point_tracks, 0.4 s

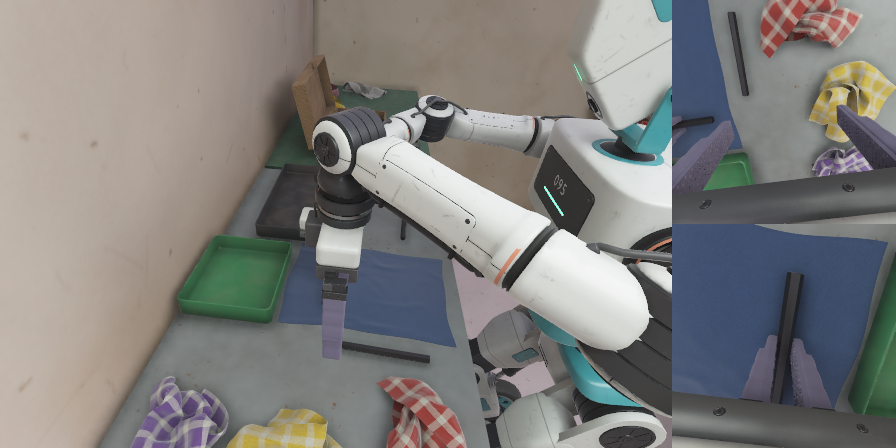R -13 116 863, -4 81 59, -99 -9 6, 18. L 3 123 545, -4 81 58, -12 58 -81, 128. Base. Camera 624, 4 -81 -58
0: (331.0, 232.0, 0.793)
1: (337.6, 274.6, 0.862)
2: (321.1, 272.9, 0.864)
10: (341.4, 243.4, 0.475)
11: (330.3, 351.9, 0.485)
12: (342.5, 273.2, 0.605)
base: (0.000, 0.000, 0.000)

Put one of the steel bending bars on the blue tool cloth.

0: (331.1, 235.2, 0.796)
1: (335.8, 277.2, 0.865)
2: (323.0, 275.9, 0.867)
10: (341.6, 243.4, 0.475)
11: (330.5, 351.9, 0.485)
12: (342.6, 273.1, 0.605)
